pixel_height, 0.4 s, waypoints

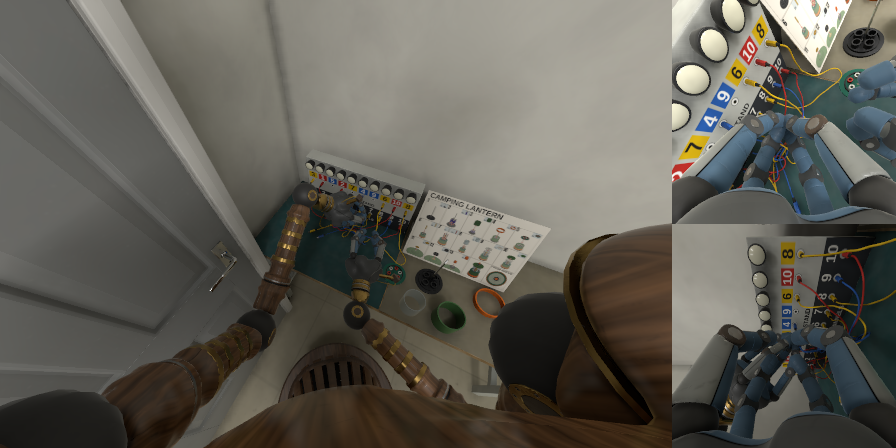R 120 707 445, 21 0 98, -69 71 15, 36, tips 0 -28 179, 28 0 179, 0 28 179, -28 0 179. L 100 721 549, 70 68 21, 51 -27 -82, 0, tips 0 9 180, 10 1 180, 1 -8 179, -11 -4 181. Base. Head -10 54. Camera 904, 0 81 58, 100 0 0

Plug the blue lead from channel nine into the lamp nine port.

R359233194500493500499t500500500i500500500m500499500r501500500 L358215184495491496500t500478486i469499478m499530479r533504477 B500500500 E500500
